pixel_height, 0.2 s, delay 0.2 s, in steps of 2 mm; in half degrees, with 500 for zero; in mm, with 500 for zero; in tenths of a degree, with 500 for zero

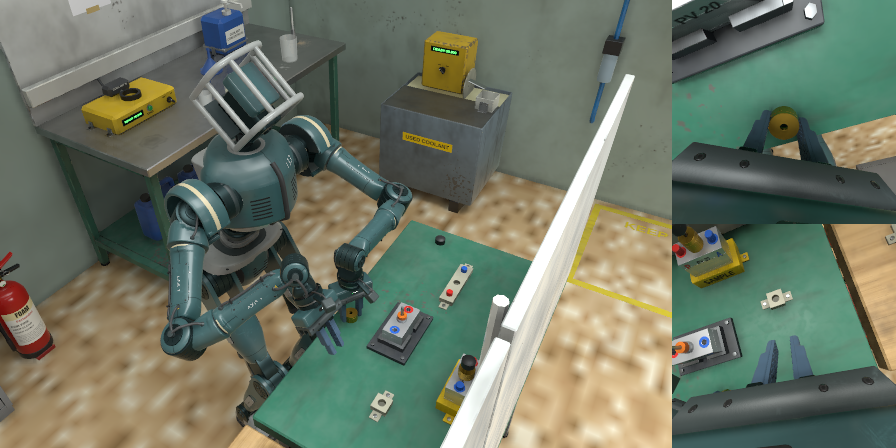R -31 1011 808, 39 87 -30, -61 0 -79, 18. L 9 1139 1016, 0 100 -1, -89 0 -45, 37. Base. Camera 2007, -2 63 78, 100 3 0

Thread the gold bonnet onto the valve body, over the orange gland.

R334344498 L352303455500467500464 B500500500
